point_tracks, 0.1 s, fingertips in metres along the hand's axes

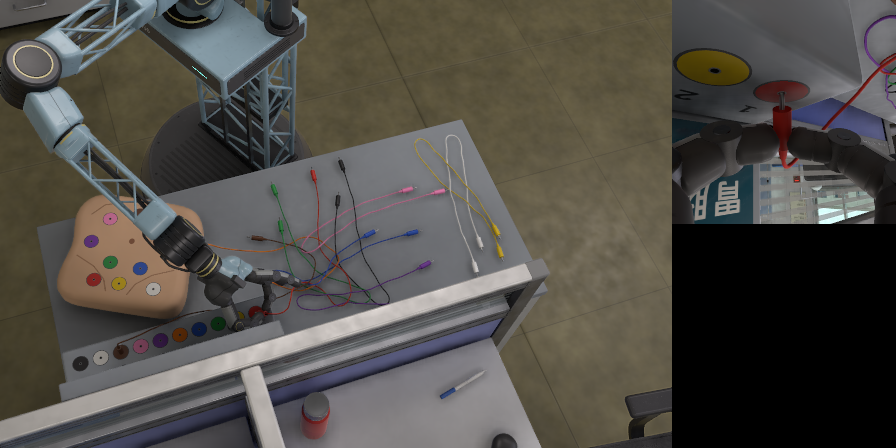R -161 205 1799, 61 61 51, 49 -79 37, 4, tips 0 -15 157, 30 94 176, 0 12 159, -30 95 176. Base. Camera 1811, 6 -48 -88
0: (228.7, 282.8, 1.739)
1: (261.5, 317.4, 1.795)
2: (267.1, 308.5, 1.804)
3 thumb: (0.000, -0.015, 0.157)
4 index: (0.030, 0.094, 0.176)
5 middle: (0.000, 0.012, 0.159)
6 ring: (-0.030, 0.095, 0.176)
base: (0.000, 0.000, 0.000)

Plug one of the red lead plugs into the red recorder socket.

0: (228.1, 282.6, 1.739)
1: (261.3, 316.4, 1.796)
2: (265.9, 309.1, 1.804)
3 thumb: (0.000, -0.006, 0.152)
5 middle: (0.000, -0.006, 0.149)
